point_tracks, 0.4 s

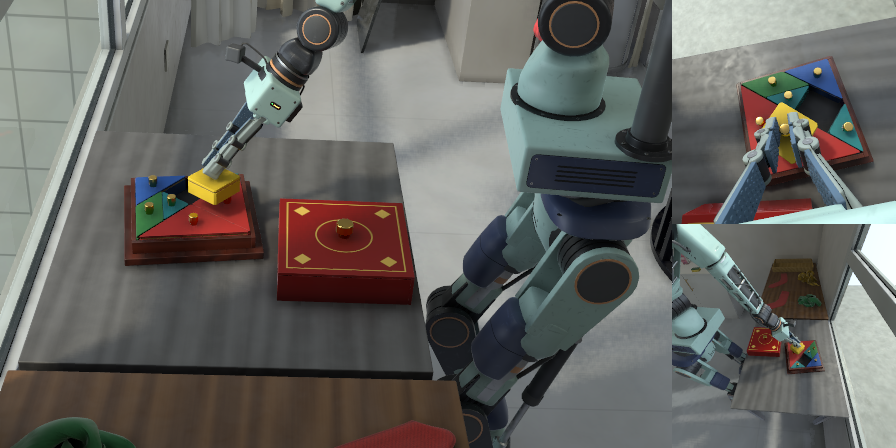R -193 -99 1575, -62 70 36, -16 -56 81, 14. Camera 943, 7 -83 -56
0: (258.8, 105.9, 1.532)
1: (215.4, 166.8, 1.562)
2: (214.0, 156.0, 1.589)

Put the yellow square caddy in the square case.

0: (231.4, 90.2, 1.577)
1: (189.7, 148.7, 1.608)
2: (188.4, 142.4, 1.625)
